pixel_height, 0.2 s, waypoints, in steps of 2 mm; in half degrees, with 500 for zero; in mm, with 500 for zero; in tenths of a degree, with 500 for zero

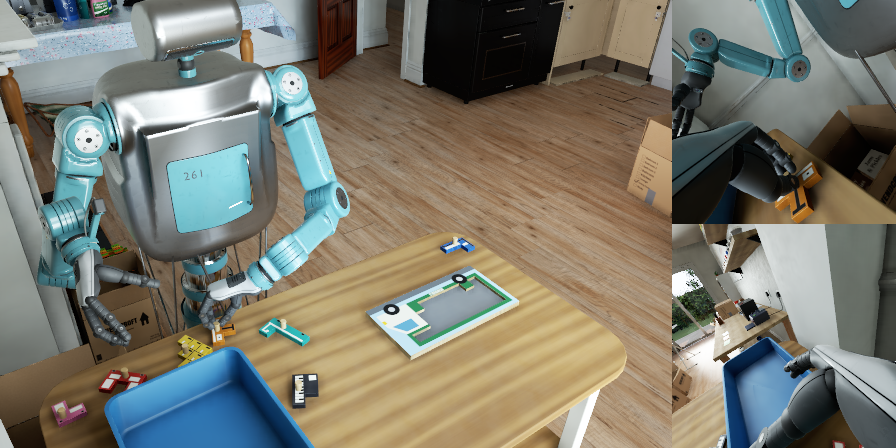R -344 683 786, 85 52 -8, -22 23 -95, 96, tips 15 -12 123, 21 106 124, 4 106 125. L -259 874 968, -30 95 -10, 90 32 30, 5, tips 15 -36 124, 21 -54 125, 4 -59 125. Base. Camera 1706, 0 54 84, 100 0 0

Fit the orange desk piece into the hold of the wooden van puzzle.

R138308512 L216317420500500500495t500496499i500502500m500503499
